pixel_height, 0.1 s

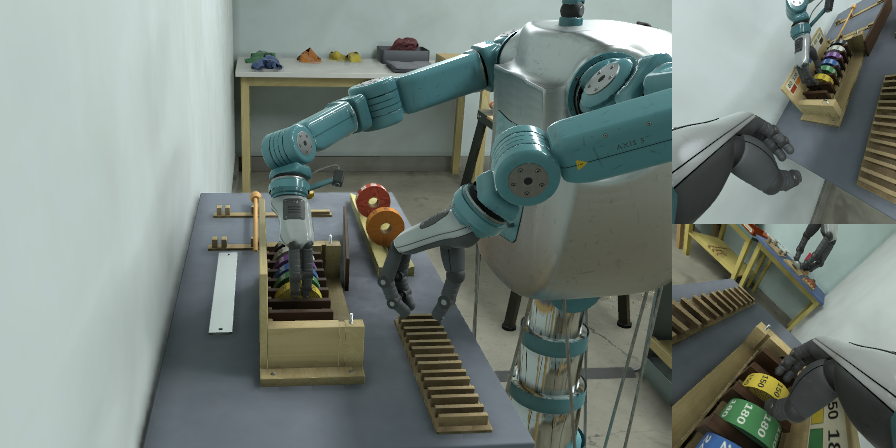R -45 496 1105, 0 100 1, 8 1 -100, 37, tips 15 21 124, 24 72 126, 6 73 126. L 116 397 824, 0 100 0, 91 0 -41, 24, tips 15 -27 124, 24 -66 125, 6 -67 126. Base. Camera 601, 1 34 94, 100 -3 0

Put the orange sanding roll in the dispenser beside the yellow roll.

R299269126500500500502t500499500i500500500m500500500 L422306204500500500499t500500500i500500500m500500500 B500500500
